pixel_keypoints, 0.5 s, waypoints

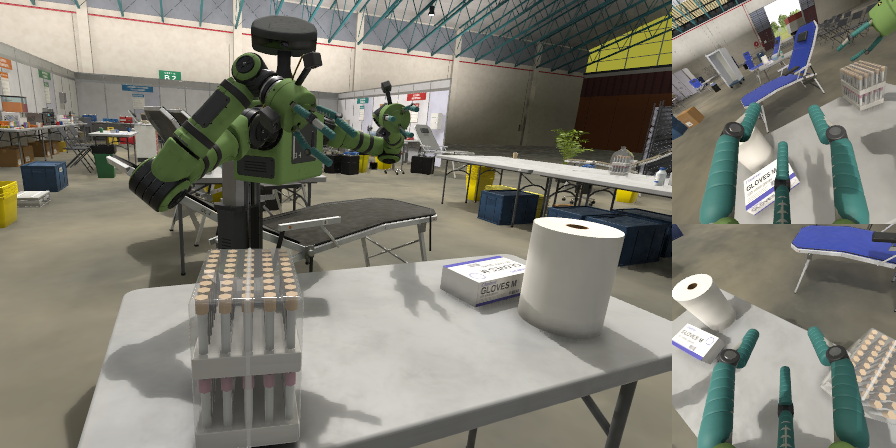R 1 -142 683, 71 63 -31, -27 -17 -95, 65. L 185 -271 1030, 12 32 -94, -98 -10 -16, 63. Camera 412, 5 -97 -25

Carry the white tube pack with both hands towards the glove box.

R417311368471377328462368395 L546347434545352431561356421
